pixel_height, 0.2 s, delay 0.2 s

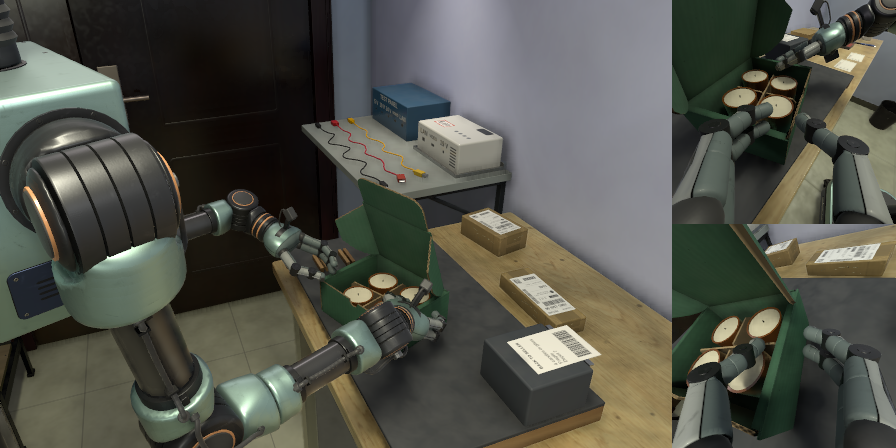R 139 651 857, 36 47 81, 78 32 -53, 42, tips 0 -30 145, 12 29 147, -12 29 146. L -43 623 969, 78 36 -51, -55 0 -84, 26, tips 0 21 146, 12 -20 147, -12 -24 147. Base. Camera 772, -1 47 88, 100 3 0

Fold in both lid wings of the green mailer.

R414307157501488487486t500507500i500491500m500493500 L319255170499482498501t500501500i500499500m500501499 B500500500
